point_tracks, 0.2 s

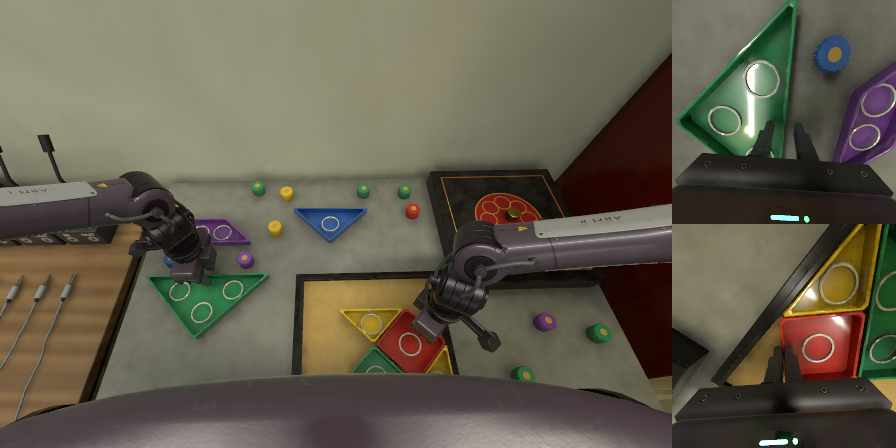R 192 215 654, 0 55 84, -69 61 -40, 4. L -304 119 726, -1 55 84, -3 -84 55, 28. Base. Camera 1499, 0 -55 -84
0: (441.7, 306.0, 0.553)
1: (428.3, 320.0, 0.658)
2: (422.0, 328.2, 0.649)
10: (186.4, 249.2, 0.625)
11: (208.7, 264.0, 0.739)
12: (204.5, 282.9, 0.713)
base: (0.000, 0.000, 0.000)

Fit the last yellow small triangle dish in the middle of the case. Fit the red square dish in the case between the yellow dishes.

0: (441.6, 305.8, 0.553)
1: (427.8, 320.5, 0.657)
2: (422.4, 327.5, 0.649)
10: (186.3, 249.3, 0.625)
11: (208.7, 264.0, 0.739)
12: (204.5, 282.9, 0.713)
